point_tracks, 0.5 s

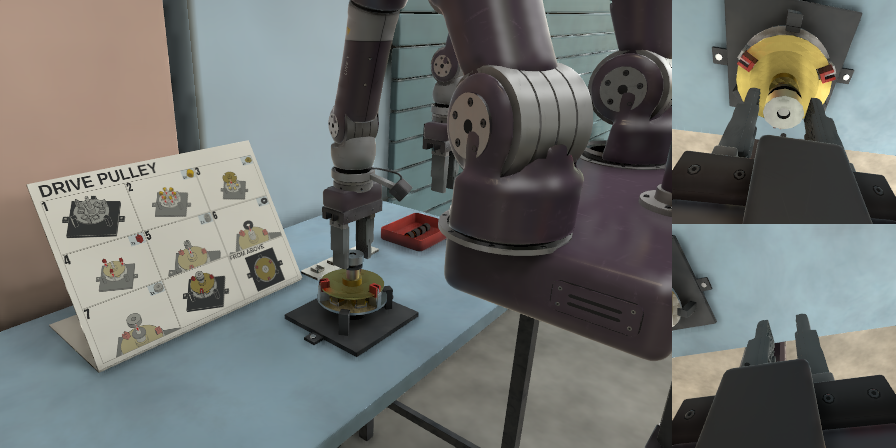R 210 -78 1051, -1 93 36, 67 -26 69, 25. L 28 53 916, 0 93 36, 70 -26 67, 47. Base. Camera 1344, 0 -93 -36
0: (447.9, 121.2, 1.008)
1: (436.5, 185.2, 1.036)
2: (448.8, 180.4, 1.067)
10: (352.0, 186.3, 0.872)
11: (364.4, 248.3, 0.938)
12: (337.8, 260.0, 0.893)
base: (0.000, 0.000, 0.000)

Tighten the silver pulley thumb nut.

10: (352.4, 186.8, 0.872)
11: (344.1, 247.2, 0.944)
12: (360.4, 262.1, 0.887)
